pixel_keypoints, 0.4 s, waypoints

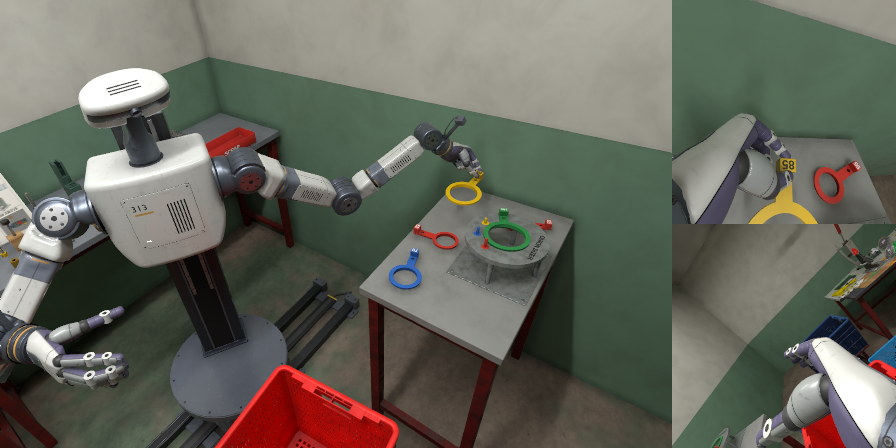R -360 183 679, 91 -25 32, 41 49 -77, 96, tips 15 -12 123, 21 106 124, 4 106 125, -13 107 122, -28 104 102. L 466 -170 1352, 63 77 1, -48 40 -78, 3, tips 9 -32 123, 16 -58 125, 7 -44 65, -10 -41 57, -20 -38 54. Base. Camera 1653, -7 -78 -62

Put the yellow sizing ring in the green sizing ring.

R198704500 L615393417644428442642426438t510473489i505526488m500500500r500500500l501500500 B500500500
